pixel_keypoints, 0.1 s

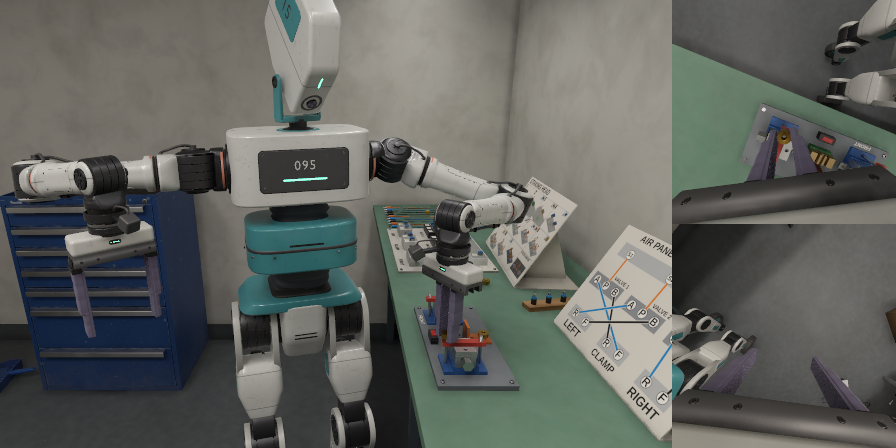R -378 169 819, 1 96 29, -77 19 -60, 100. L 237 232 976, 1 96 29, -48 -25 84, 23. Base. Camera 602, -2 -96 -29

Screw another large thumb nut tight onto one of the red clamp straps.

R279545500 L613584500604656496614667504 B500500500
